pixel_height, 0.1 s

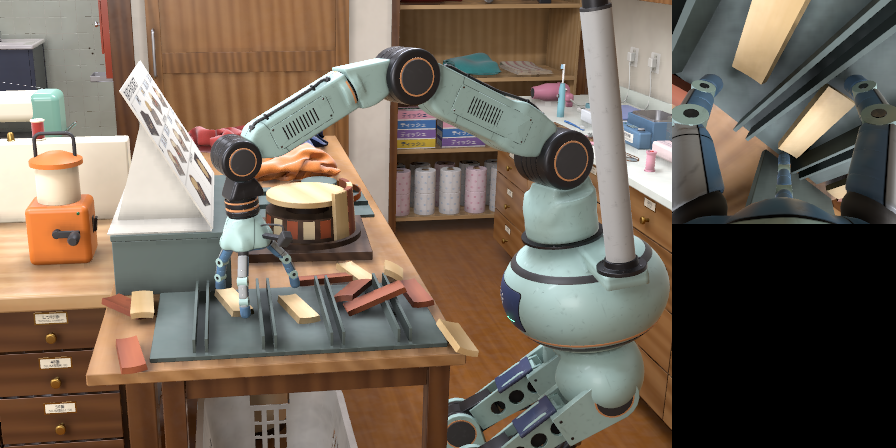R -150 603 1512, 9 100 4, -91 9 -41, 142, tips 0 -80 147, 68 39 146, -69 40 147. Base. Camera 633, 0 30 95, 100 0 0

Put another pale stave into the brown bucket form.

R253292026500500500499t500500499i500500500m500500500 B500500500
